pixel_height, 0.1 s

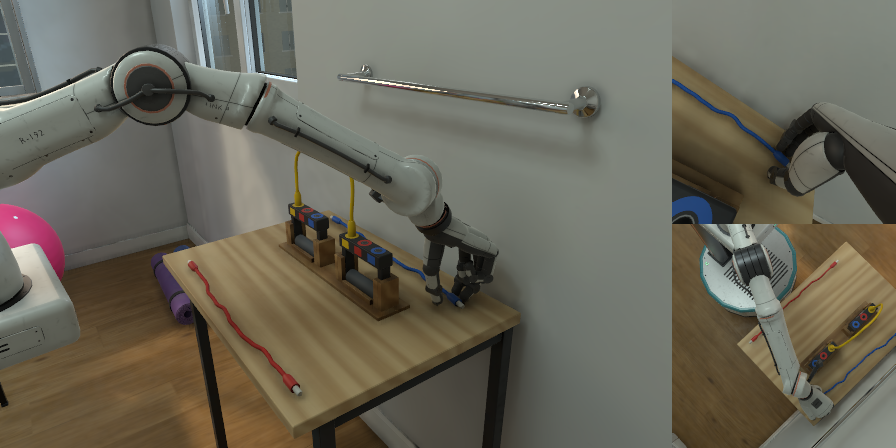R 203 525 868, -3 100 1, 85 2 53, 33, tips 26 39 177, 30 93 178, 6 94 178, -14 57 93, -30 56 85. Base. Camera 550, -2 39 92, 100 4 0

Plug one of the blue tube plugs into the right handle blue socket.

R449291025500503500496t495503500i504498500m503498500r500500500l500500499
